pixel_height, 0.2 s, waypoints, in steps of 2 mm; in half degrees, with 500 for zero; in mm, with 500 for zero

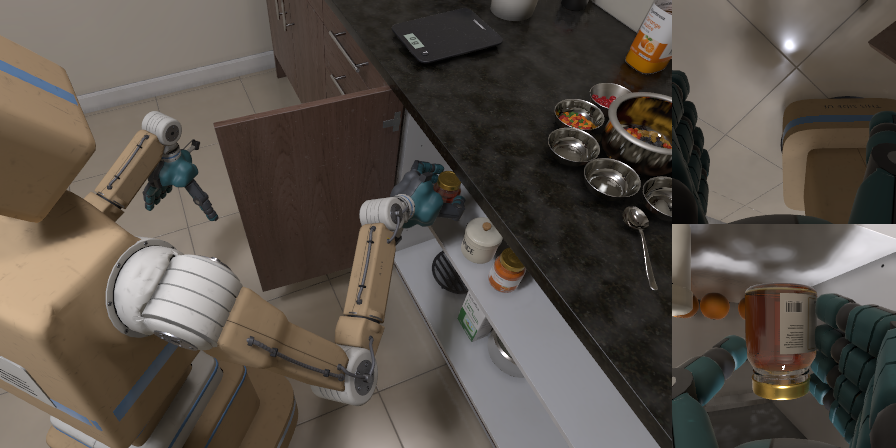R 249 892 770, 63 46 63, -71 1 70, 59, tips 0 -47 180, 43 38 184, 14 38 184, -14 38 184, -43 38 184. L -467 1050 873, -5 99 -11, 92 0 -40, 156, tips 0 97 180, 43 -93 183, 14 -93 183, -14 -93 183, -43 -93 183. Camera 1543, -2 80 60, 100 2 0

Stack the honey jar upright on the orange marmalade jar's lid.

R448194342500505500485t500516497i500493499m500493499r500493499l500493499 L183203247
